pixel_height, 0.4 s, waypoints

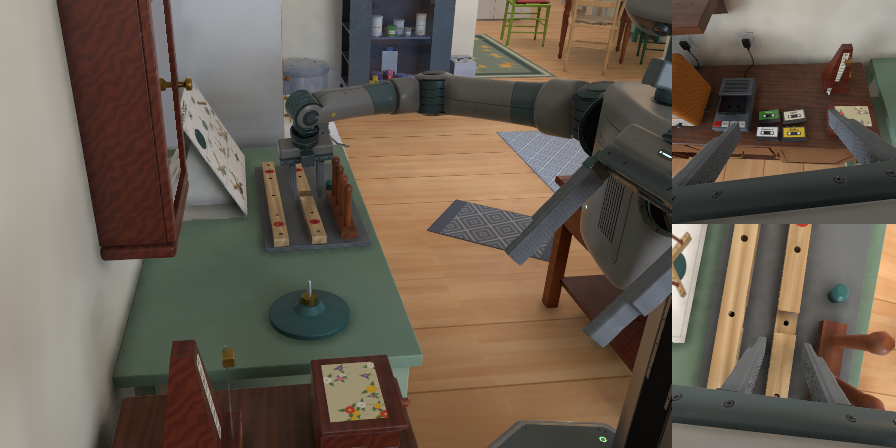R -66 689 1519, 1 95 31, 98 -7 18, 53. L 216 335 527, -66 73 -17, -27 -2 96, 128. Base. Camera 743, 1 46 89, 100 -1 0

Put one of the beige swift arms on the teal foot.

R306199032500500500500 L556285408500500500500 B500500500
